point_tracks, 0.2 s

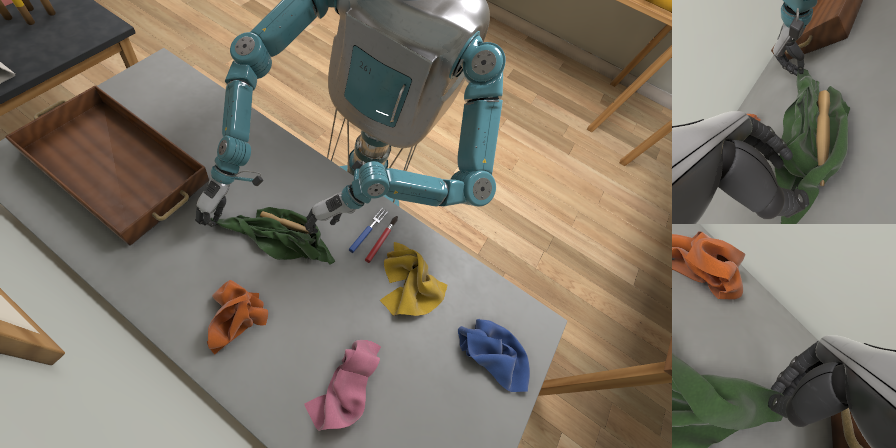R -355 -12 1060, -20 56 81, -57 60 -56, 0, tips 16 42 123, 21 56 124, 5 57 124. L -35 0 1027, -12 47 87, 93 -25 26, 40, tips 15 -20 124, 22 -74 125, 4 -74 125. Base. Camera 1792, 12 -47 -87
0: (209.5, 193.0, 0.963)
1: (215.4, 216.8, 1.065)
2: (210.2, 220.9, 1.054)
3: (0.016, 0.042, 0.123)
4: (0.021, 0.056, 0.124)
5: (0.005, 0.057, 0.124)
10: (326.9, 200.5, 0.922)
11: (332.5, 220.4, 1.034)
12: (312.6, 225.7, 1.019)
13: (0.015, -0.020, 0.124)
14: (0.022, -0.074, 0.125)
15: (0.004, -0.074, 0.125)
base: (0.000, 0.000, 0.000)

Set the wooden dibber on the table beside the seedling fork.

0: (209.4, 193.0, 0.963)
1: (215.4, 216.8, 1.065)
2: (210.1, 220.9, 1.054)
3: (0.017, 0.047, 0.120)
4: (0.021, 0.051, 0.122)
5: (0.005, 0.056, 0.123)
10: (320.3, 199.1, 0.922)
11: (325.8, 217.7, 1.037)
12: (307.1, 225.7, 1.017)
13: (0.015, -0.019, 0.124)
15: (0.005, -0.075, 0.125)
